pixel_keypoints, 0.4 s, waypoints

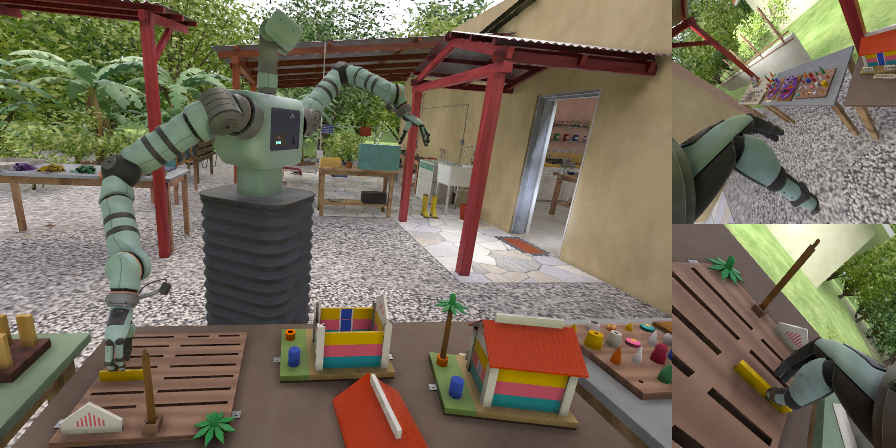R -459 296 751, -6 96 28, 12 28 -95, 17, tips 13 25 105, 17 54 106, 4 55 106. L 300 -316 1349, -6 96 27, -92 -16 35, 81, tips 13 10 103, 18 -89 104, 3 -90 105. Base. Camera 1280, 6 -96 -27

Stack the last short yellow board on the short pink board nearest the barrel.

R283647510292713502287725518t500506500i500493500m499494500 L579329500563376500589379500 B500500500
